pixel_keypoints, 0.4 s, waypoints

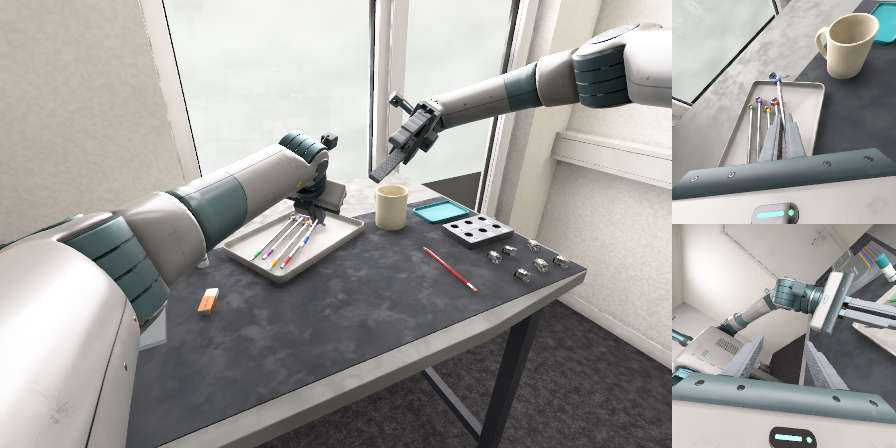R 92 -118 610, -53 53 -67, -32 61 73, 76. L -41 -17 770, 5 33 94, 94 30 -15, 7. Camera 409, -3 -89 -46

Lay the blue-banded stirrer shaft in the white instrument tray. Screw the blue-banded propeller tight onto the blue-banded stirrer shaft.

R574367500 L477470516487502515478498513
